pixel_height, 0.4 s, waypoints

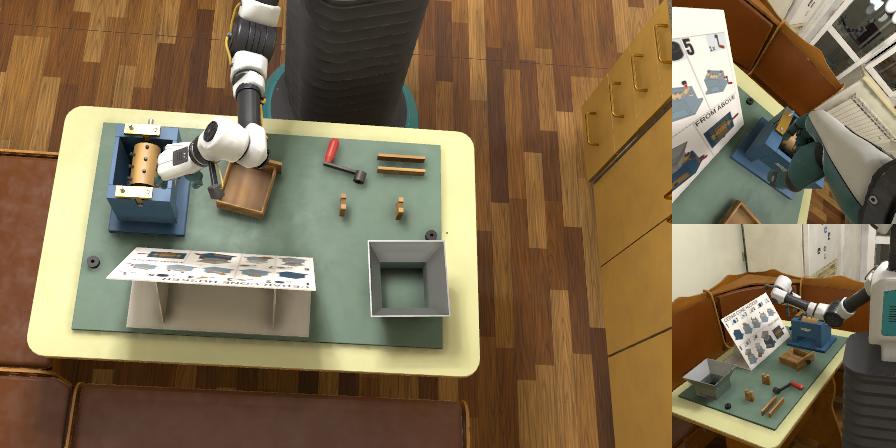R -216 1586 662, -2 100 1, -100 -2 -6, 34, tips 15 13 125, 15 81 125, 6 44 74, -10 41 65, -22 39 60. Base. Camera 1817, 7 94 34, 100 -8 0

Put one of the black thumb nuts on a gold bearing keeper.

R191184226501497499494t499504500i500495500m501500500r500500501l501500500 B500500500
